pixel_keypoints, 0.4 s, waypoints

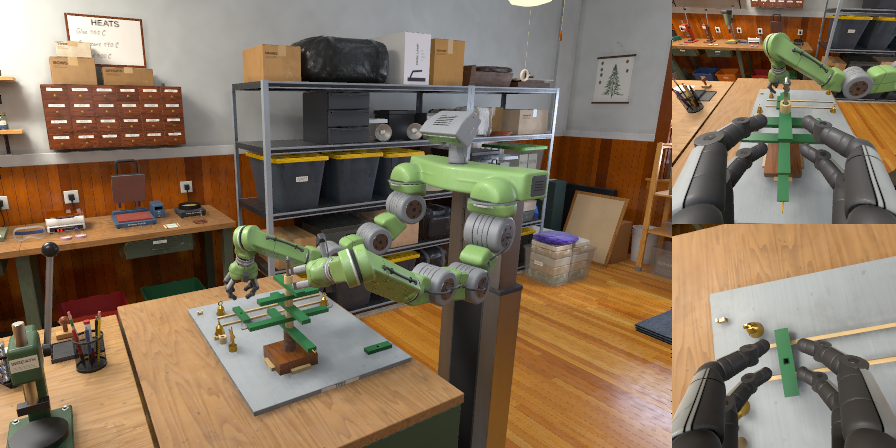R -334 239 1608, -22 77 60, 92 -3 38, 29, tips 19 -23 147, 18 22 147, -18 22 147, -18 -23 147. L -76 134 1183, -47 18 86, 86 -13 50, 38, tips 18 27 147, 18 -27 147, -18 -27 147, -18 27 147. Base. Camera 749, 0 -97 -25

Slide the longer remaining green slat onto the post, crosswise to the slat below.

R408577506395612506411607512t500501500i500500500m500500500r500500500 L491569500480573502459579498t500500500i500500500m500500500r500499500 B500500500
